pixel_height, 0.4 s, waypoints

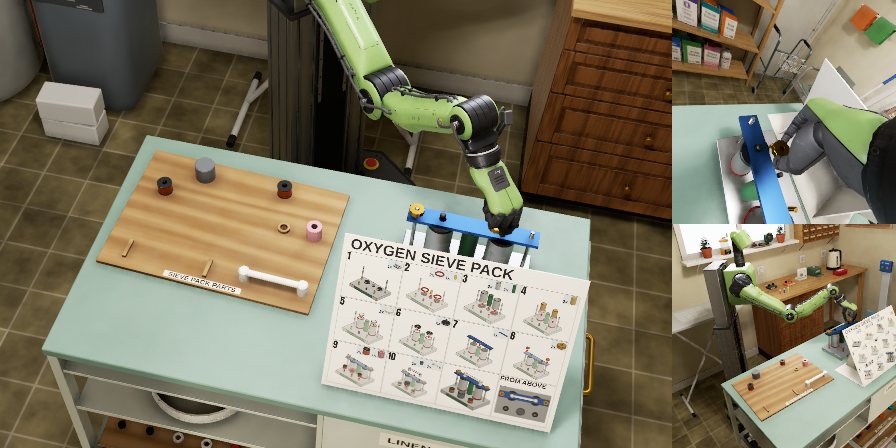R 358 1323 1088, 0 100 0, 52 0 -85, 13, tips 14 28 124, 15 67 125, 7 44 63, -10 43 56. Base. Camera 1500, 3 78 63, 100 -4 0

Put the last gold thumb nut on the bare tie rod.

R533224177500485500487t501512497i502488497m500500500r500499500 B500500500
